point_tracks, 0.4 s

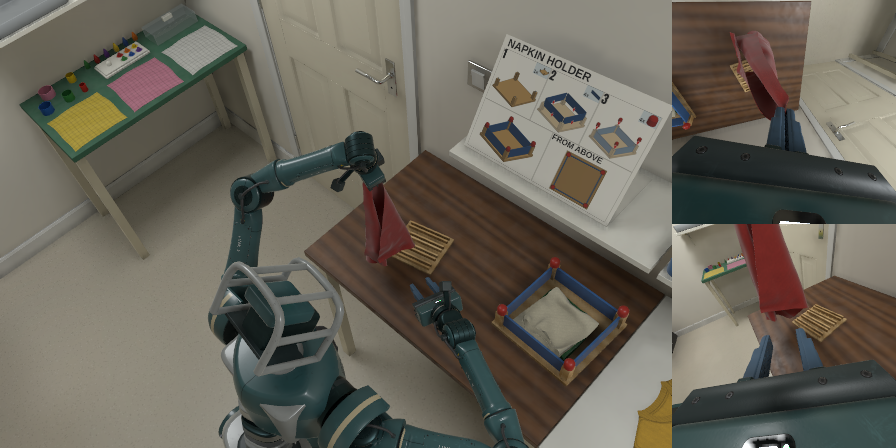R 222 161 1601, -30 -44 85, 92 -38 12, 34. L 82 -117 1548, 14 22 96, -50 -82 27, 2. Base. Camera 2369, -14 -61 -78
0: (441.0, 311.1, 1.499)
1: (411.3, 289.1, 1.598)
2: (430.0, 281.0, 1.604)
10: (363.1, 160.9, 1.432)
11: (365.5, 172.8, 1.550)
12: (370.0, 179.8, 1.545)
base: (0.000, 0.000, 0.000)

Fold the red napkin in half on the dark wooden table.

0: (437.9, 308.9, 1.509)
1: (409.9, 285.6, 1.607)
2: (428.8, 278.2, 1.612)
10: (367.4, 158.8, 1.435)
11: (364.9, 171.8, 1.554)
12: (372.2, 178.3, 1.548)
